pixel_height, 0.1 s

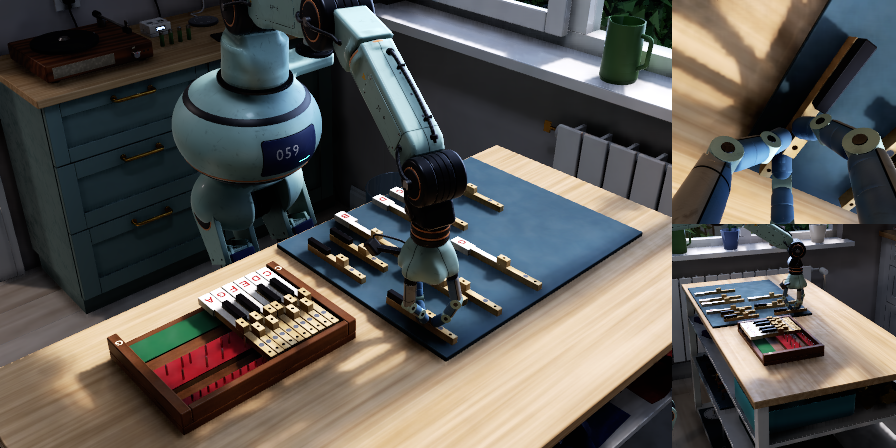R 134 799 1026, 0 100 1, 75 0 66, 10, tips 0 -2 145, 16 7 146, -18 8 146. Base. Camera 837, -1 52 85, 100 1 0

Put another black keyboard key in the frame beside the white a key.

R424314039500500500490t500502499i493498497m508497497
